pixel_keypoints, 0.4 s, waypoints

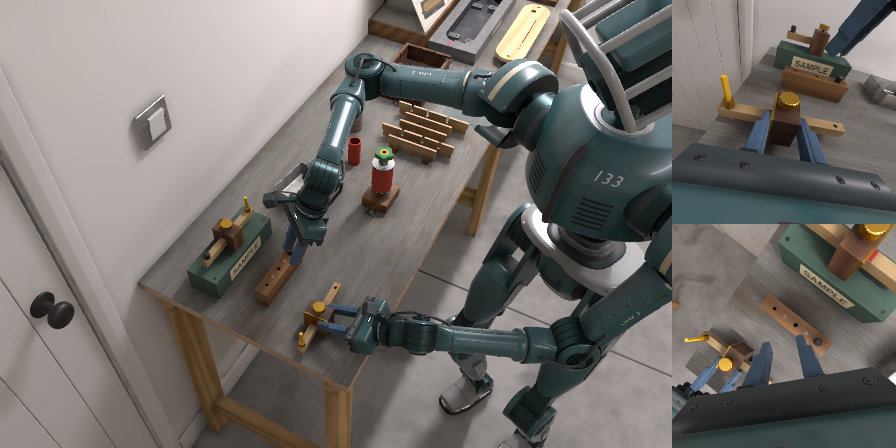R -94 60 1315, -32 72 61, -37 -69 62, 34. L -16 197 1298, -85 -9 52, 44 -67 59, 35. Base. Camera 1149, 1 -66 -75

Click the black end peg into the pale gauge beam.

R469458535455530534449504534 L542654500493633492490644509 B500500500
